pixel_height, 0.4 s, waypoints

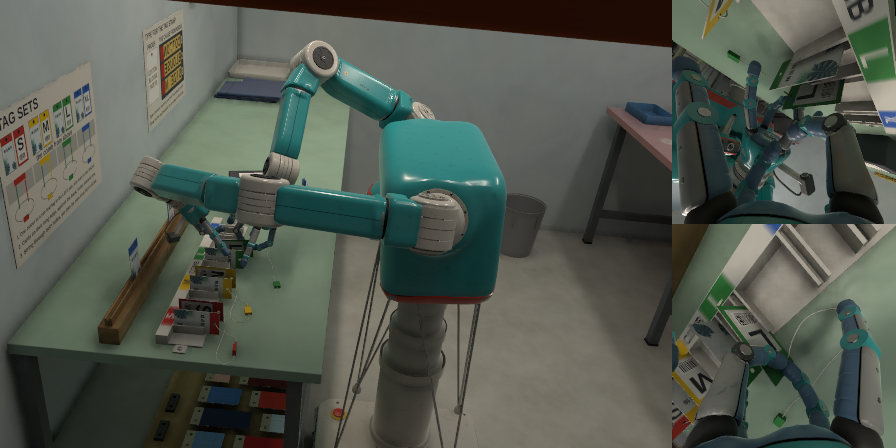R -148 751 1285, -32 95 -4, 95 32 -3, 0, tips 0 -5 111, 75 0 122, 0 6 112, -75 0 122. L -192 682 1259, 71 64 29, -68 74 4, 13, tips 0 13 111, 96 0 109, 0 -13 111, -96 0 109. Base. Camera 788, 4 46 89, 100 -8 0

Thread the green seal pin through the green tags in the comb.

R241240054485492533500t500506495i500500500m500491493r500500500 L227225106500500500499t500500500i500500499m500500500r500500500 B500500500
